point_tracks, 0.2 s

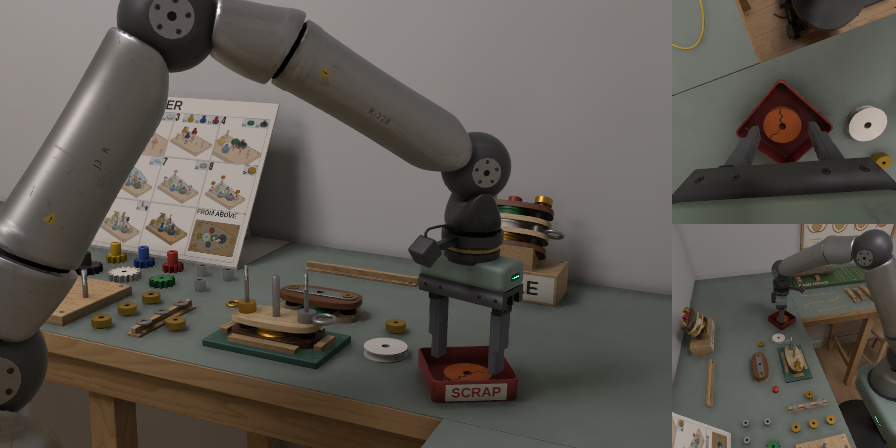R 154 152 1000, 0 97 25, -77 -16 61, 66. Camera 435, 1 -97 -25
0: (470.5, 254.9, 0.969)
1: (498.4, 362.6, 0.973)
2: (435.1, 343.8, 1.026)

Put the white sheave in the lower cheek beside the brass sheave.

0: (453.6, 227.6, 0.980)
1: (484.5, 331.7, 0.992)
2: (415.7, 319.3, 1.029)
